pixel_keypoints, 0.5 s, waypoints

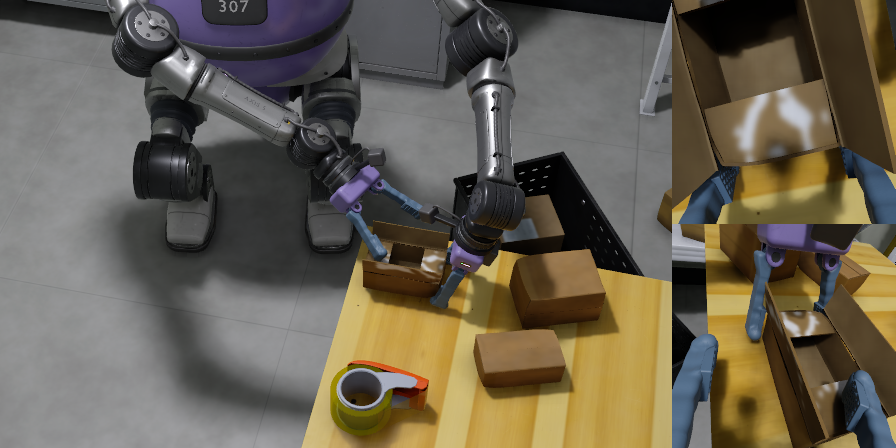R 106 13 1882, 71 71 -1, -60 60 -53, 100. L 183 91 1872, -30 57 77, 22 -74 64, 78. Camera 2042, 0 -65 -76

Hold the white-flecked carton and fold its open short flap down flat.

R497434494568478494527543494 L636520500612548499603612501
